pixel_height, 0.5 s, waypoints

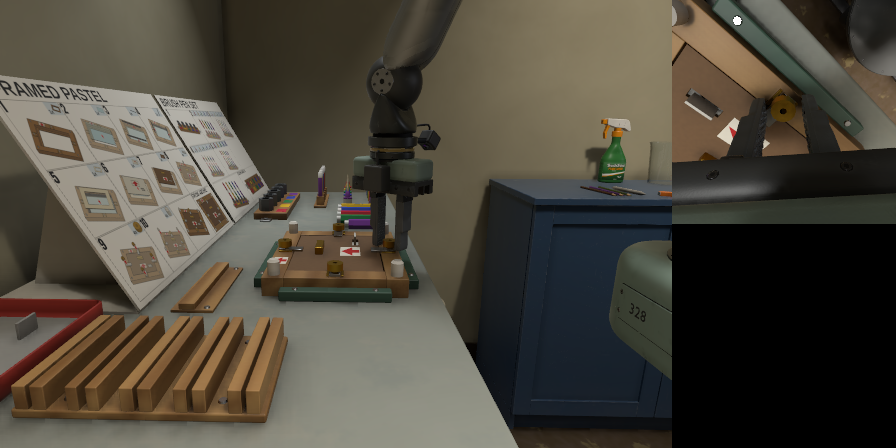R 81 174 627, 0 100 0, 73 0 -69, 30. Base. Camera 219, 0 23 97, 100 0 0

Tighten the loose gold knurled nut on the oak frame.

R389238045500367500500
